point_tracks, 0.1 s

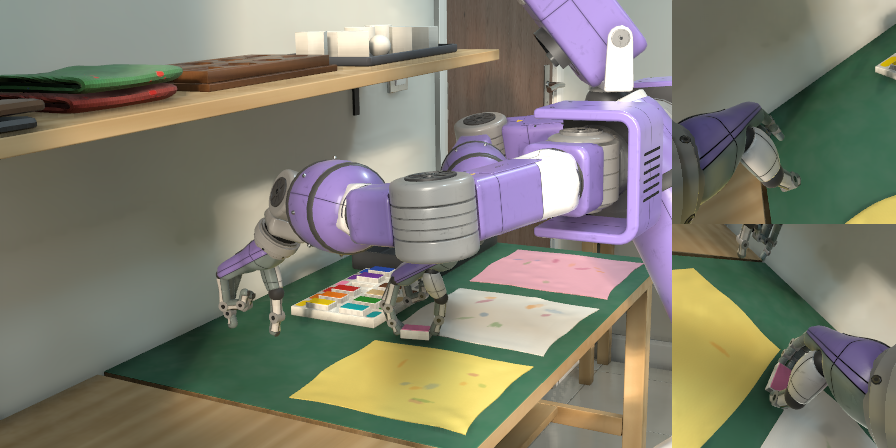R 126 161 1564, 4 97 23, -95 -3 31, 42, tips 15 18 124, 24 75 125, 7 75 125, -10 41 58. L -121 143 1442, 4 97 23, 85 9 -51, 39, tips 15 -10 124, 15 -84 125, 6 -44 74, -10 -40 66. Base. Camera 544, -3 -97 -23
0: (413.5, 251.5, 1.537)
1: (434.4, 326.3, 1.555)
2: (396.3, 323.8, 1.574)
3: (0.015, 0.018, 0.124)
4: (0.024, 0.075, 0.125)
5: (0.007, 0.075, 0.125)
6: (-0.010, 0.041, 0.058)
10: (247.2, 241.8, 1.414)
11: (268.5, 324.6, 1.427)
12: (235.7, 319.0, 1.457)
13: (0.015, -0.010, 0.124)
14: (0.015, -0.084, 0.125)
15: (0.006, -0.044, 0.074)
16: (-0.010, -0.040, 0.066)
base: (0.000, 0.000, 0.000)

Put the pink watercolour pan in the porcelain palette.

0: (409.9, 236.3, 1.545)
1: (426.0, 310.7, 1.565)
2: (397.5, 308.8, 1.580)
3: (0.016, 0.029, 0.123)
4: (0.023, 0.069, 0.124)
5: (0.006, 0.069, 0.123)
6: (-0.010, 0.042, 0.056)
10: (247.2, 241.7, 1.414)
11: (268.6, 324.6, 1.427)
12: (235.8, 318.9, 1.457)
16: (-0.010, -0.040, 0.065)
